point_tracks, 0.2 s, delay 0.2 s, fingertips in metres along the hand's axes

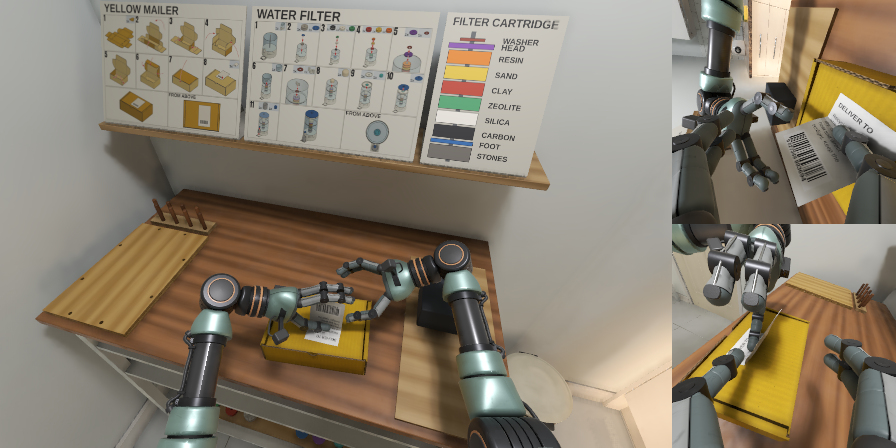R 28 157 672, -90 34 27, -14 -82 56, 89, tips 0 -53 146, 12 52 147, -12 53 147. L -3 188 636, 92 22 32, -38 72 59, 109, tips 0 64 145, 12 -63 147, -12 -63 147. Base. Head 0 41. Camera 1563, 0 -75 -66
0: (398.7, 277.3, 0.640)
1: (351.6, 316.6, 0.642)
2: (343.8, 270.6, 0.703)
3 thumb: (0.000, -0.053, 0.146)
4 index: (0.012, 0.052, 0.147)
5 middle: (-0.012, 0.053, 0.147)
10: (278.3, 303.5, 0.598)
11: (323.0, 326.6, 0.674)
12: (345.7, 293.5, 0.598)
13 thumb: (0.000, 0.064, 0.145)
14 index: (0.012, -0.063, 0.147)
15 middle: (-0.012, -0.063, 0.147)
base: (0.000, 0.000, 0.000)
head: (0.000, 0.720)

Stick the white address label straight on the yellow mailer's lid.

0: (385.7, 279.1, 0.644)
1: (338.9, 318.4, 0.645)
2: (332.1, 272.1, 0.706)
3 thumb: (0.000, -0.054, 0.146)
4 index: (0.012, 0.053, 0.147)
10: (278.8, 304.9, 0.601)
11: (322.2, 329.3, 0.681)
12: (347.1, 293.1, 0.597)
13 thumb: (0.000, 0.076, 0.142)
